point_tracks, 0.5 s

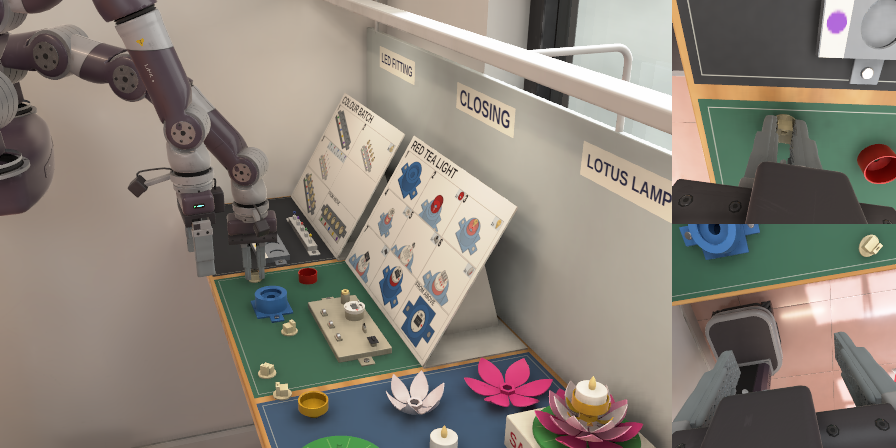R -228 54 1282, 2 92 39, 31 36 -88, 94. L -165 96 1543, 1 92 39, 99 -7 13, 16. Base. Camera 700, -2 -92 -39
0: (192.7, 187.8, 1.235)
1: (194.3, 242.0, 1.332)
2: (205.1, 268.8, 1.232)
10: (250.4, 215.8, 1.496)
11: (262.5, 269.9, 1.545)
12: (244.8, 271.2, 1.541)
base: (0.000, 0.000, 0.000)

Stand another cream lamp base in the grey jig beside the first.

0: (192.7, 187.8, 1.235)
1: (194.4, 242.0, 1.332)
2: (205.1, 268.8, 1.232)
10: (249.6, 202.1, 1.485)
11: (258.1, 257.3, 1.533)
12: (247.9, 258.1, 1.531)
